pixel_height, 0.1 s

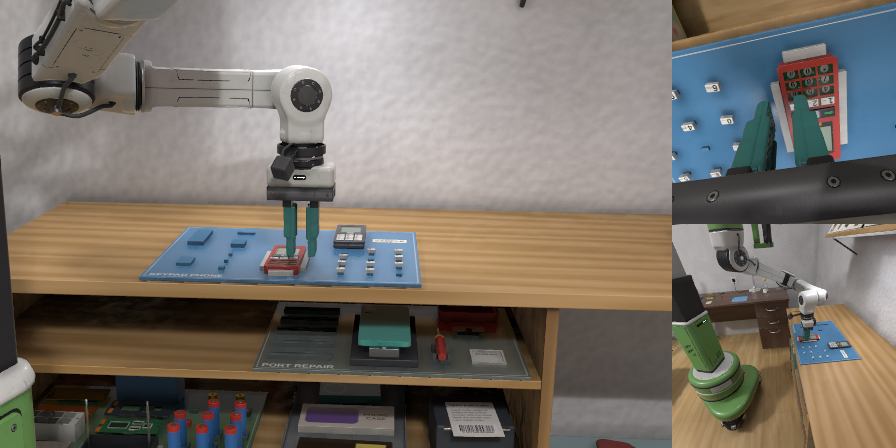R -48 328 1217, 0 100 0, -100 0 7, 20. Base. Camera 366, 0 23 97, 100 -1 0

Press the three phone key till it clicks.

R302251030500500500500 B500500500
